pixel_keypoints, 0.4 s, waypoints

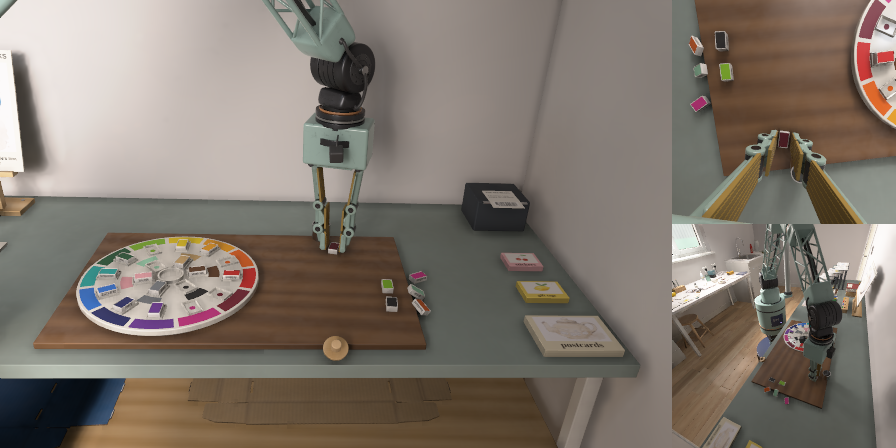R -3 26 1117, -4 89 45, -98 -13 17, 26. Base. Camera 566, 5 -89 -45

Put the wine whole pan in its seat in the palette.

R500437501506520501489517500 B500500500
